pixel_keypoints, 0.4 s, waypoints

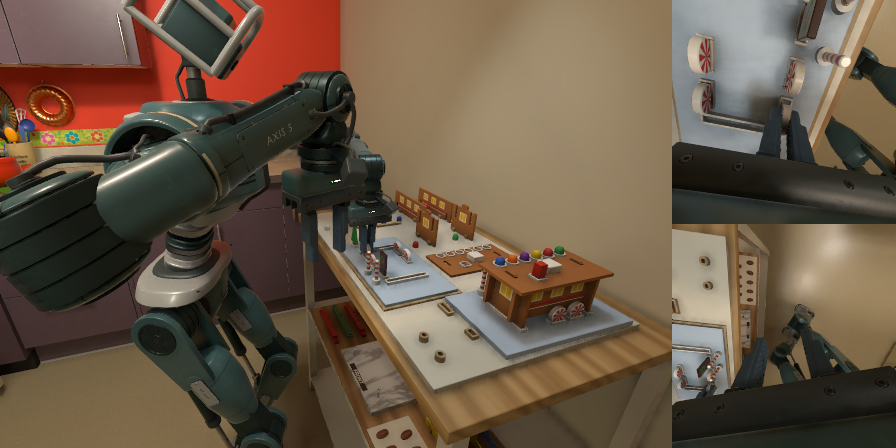R -15 35 502, 0 93 38, -78 24 -58, 40. L 79 61 873, 1 92 38, -95 13 -30, 8. Base. Camera 446, 0 -92 -38

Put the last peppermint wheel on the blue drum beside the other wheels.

R488415500 L531472504526539505532536503 B500500500
